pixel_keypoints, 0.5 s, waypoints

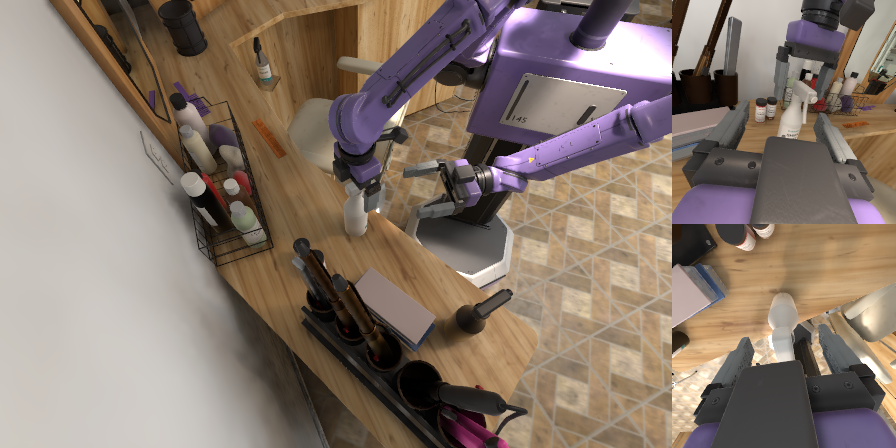R 45 -77 748, 5 46 89, -53 -74 41, 94. L 171 -68 731, -98 18 -4, -18 -87 46, 94. Camera 812, -5 -46 -89

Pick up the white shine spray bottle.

R520394500525457520514436481 L632436500
